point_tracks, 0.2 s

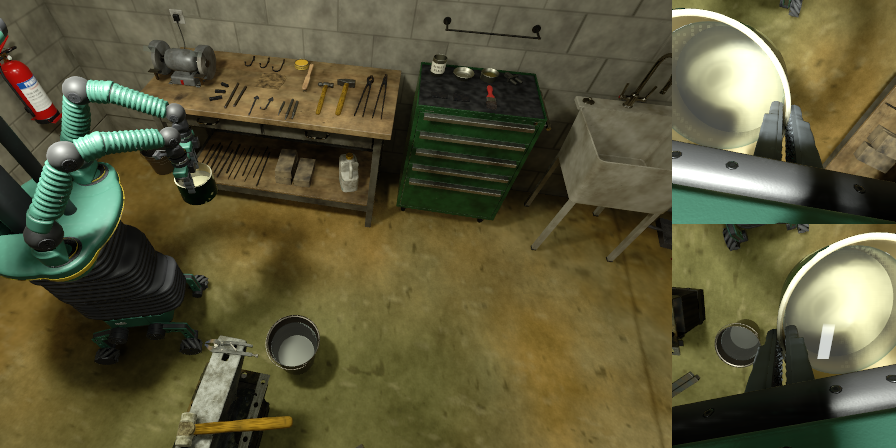R -584 -141 1516, -1 62 79, -13 -78 61, 7. L -601 -253 1603, -1 61 79, -12 -79 61, 6. Base. Camera 1467, 1 -61 -79
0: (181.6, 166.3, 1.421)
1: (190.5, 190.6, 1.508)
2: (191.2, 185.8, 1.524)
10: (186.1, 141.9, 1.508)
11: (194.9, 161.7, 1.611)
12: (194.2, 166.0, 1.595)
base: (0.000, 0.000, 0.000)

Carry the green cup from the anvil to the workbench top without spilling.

0: (181.2, 166.5, 1.416)
1: (190.4, 189.9, 1.505)
2: (190.9, 186.3, 1.517)
10: (185.9, 141.0, 1.506)
11: (194.7, 161.4, 1.607)
12: (194.2, 164.6, 1.595)
base: (0.010, 0.017, 0.040)
